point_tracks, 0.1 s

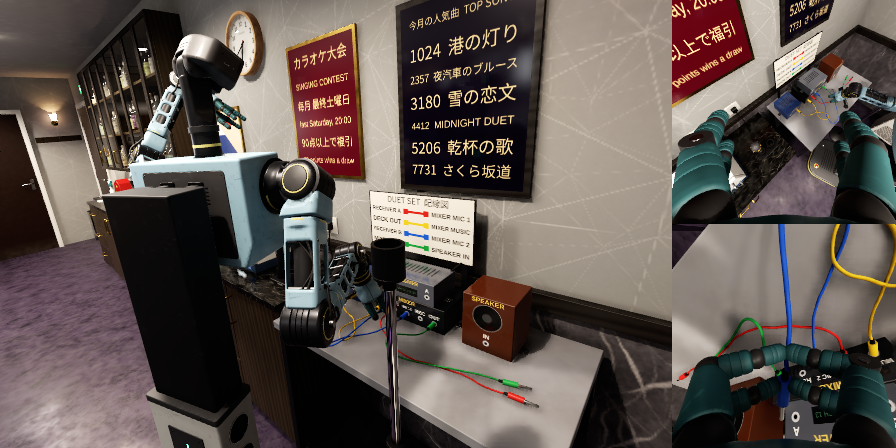R 132 274 1005, 42 85 32, -24 -23 94, 0, tips 19 -4 109, 19 7 109, -19 11 108, -19 -11 108. L -360 -366 1209, 80 57 18, 1 28 -96, 112, tips 19 66 131, 19 -66 131, -19 -66 131, -19 66 131. Base. Camera 651, -8 -96 -28
0: (363.4, 283.1, 0.967)
1: (380.4, 316.7, 0.995)
2: (378.0, 313.4, 1.014)
3: (0.019, -0.004, 0.109)
4: (0.019, 0.007, 0.109)
5: (-0.019, 0.011, 0.108)
6: (-0.019, -0.011, 0.108)
10: (205.4, 99.9, 1.188)
11: (229.4, 120.8, 1.146)
12: (239.4, 121.2, 1.272)
13: (0.019, 0.066, 0.131)
14: (0.019, -0.066, 0.131)
15: (-0.019, -0.066, 0.131)
16: (-0.019, 0.066, 0.131)
base: (0.000, 0.000, 0.000)

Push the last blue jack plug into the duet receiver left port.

0: (361.3, 269.4, 1.019)
1: (372.0, 303.7, 1.049)
2: (367.9, 301.6, 1.065)
3: (0.019, 0.008, 0.098)
4: (0.019, -0.011, 0.093)
5: (-0.019, -0.005, 0.095)
6: (-0.019, 0.005, 0.095)
10: (205.4, 99.9, 1.188)
11: (229.3, 120.8, 1.146)
12: (239.4, 121.2, 1.272)
